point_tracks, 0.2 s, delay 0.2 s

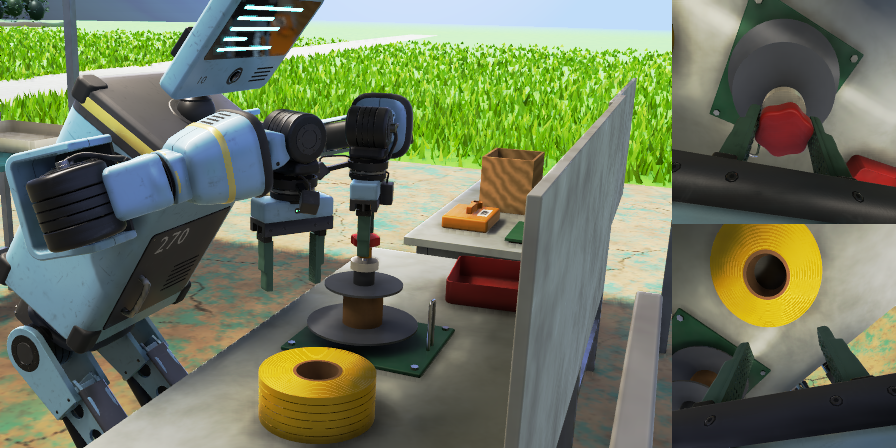R -65 79 1146, -3 97 25, -85 11 -52, 68. L 51 37 1385, -3 97 25, 14 -25 96, 48. Base. Camera 1361, 3 -97 -25
0: (291.6, 196.5, 1.116)
1: (316.4, 272.7, 1.169)
2: (263.1, 281.3, 1.124)
10: (366.6, 177.0, 1.355)
11: (366.2, 238.7, 1.418)
12: (362.0, 249.3, 1.353)
base: (0.000, 0.000, 0.000)

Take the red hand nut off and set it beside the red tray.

0: (291.4, 196.3, 1.117)
1: (316.3, 272.5, 1.169)
2: (263.0, 281.1, 1.124)
10: (366.6, 174.6, 1.355)
11: (352.4, 238.2, 1.405)
12: (376.4, 245.2, 1.364)
